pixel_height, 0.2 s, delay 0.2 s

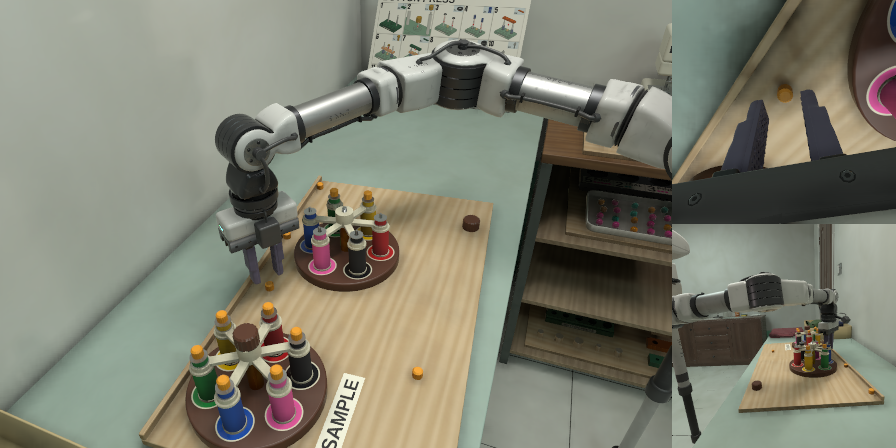R -137 523 611, 0 100 -1, 86 1 52, 29. Base. Camera 576, -3 58 81, 100 5 0

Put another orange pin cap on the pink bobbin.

R268281027 B500500500
